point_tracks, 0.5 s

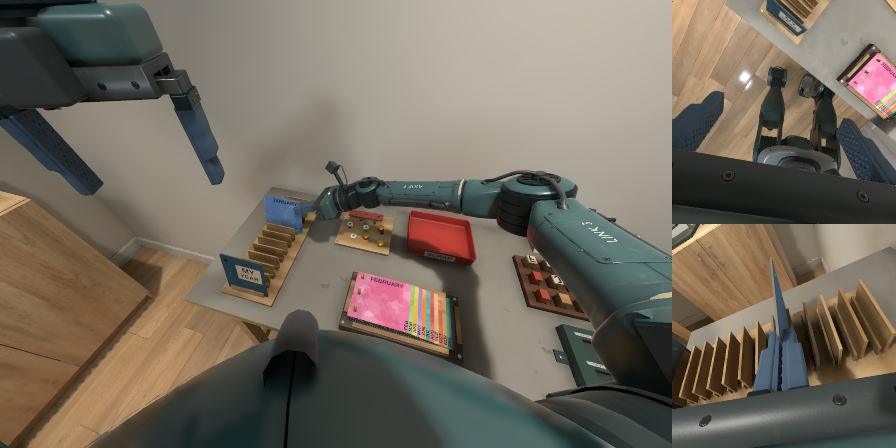R -103 -42 630, -90 17 41, 27 -54 80, 1. L -184 -49 223, 0 69 73, 99 -10 10, 110. Base. Head -8 47. Camera 528, 0 -69 -73
0: (336.6, 199.3, 0.581)
1: (296.8, 210.0, 0.622)
2: (299.8, 206.5, 0.639)
10: (30.7, 5.9, 0.136)
11: (217.8, 168.5, 0.229)
12: (78.0, 179.3, 0.217)
base: (0.000, 0.000, 0.000)
head: (-0.140, 0.813)

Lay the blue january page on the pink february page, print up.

0: (363.9, 197.6, 0.547)
1: (320.0, 209.2, 0.589)
2: (322.4, 205.6, 0.605)
10: (30.5, 5.8, 0.136)
11: (217.8, 168.5, 0.229)
12: (77.9, 179.3, 0.217)
